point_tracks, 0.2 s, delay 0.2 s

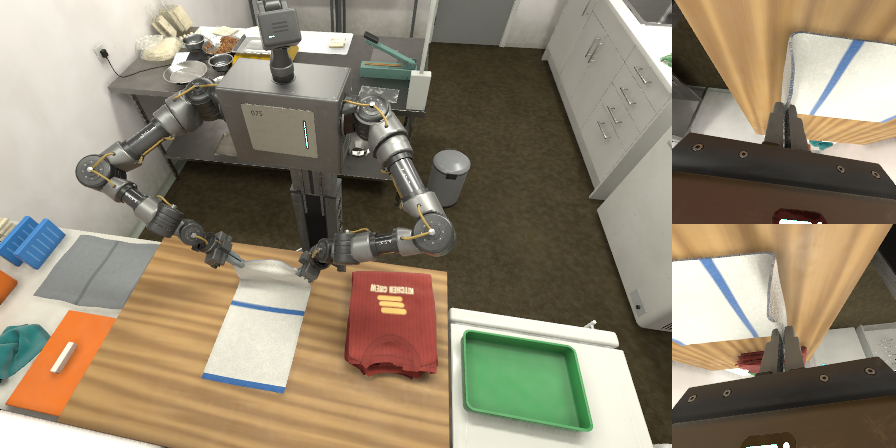R -329 135 1192, 60 53 60, 5 -77 64, 4. L -121 162 1166, -53 40 75, -31 74 -60, 4. Base. Camera 1143, -3 -61 -79
0: (211.7, 245.1, 1.120)
1: (239.0, 265.2, 1.184)
2: (240.6, 259.3, 1.200)
10: (316.5, 259.7, 1.076)
11: (297.9, 273.8, 1.159)
12: (300.5, 268.0, 1.173)
base: (0.000, 0.000, 0.000)

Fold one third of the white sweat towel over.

0: (203.4, 256.6, 1.103)
1: (233.8, 275.7, 1.159)
2: (236.0, 269.8, 1.172)
10: (318.0, 273.0, 1.055)
11: (295.7, 284.9, 1.133)
12: (297.4, 278.7, 1.145)
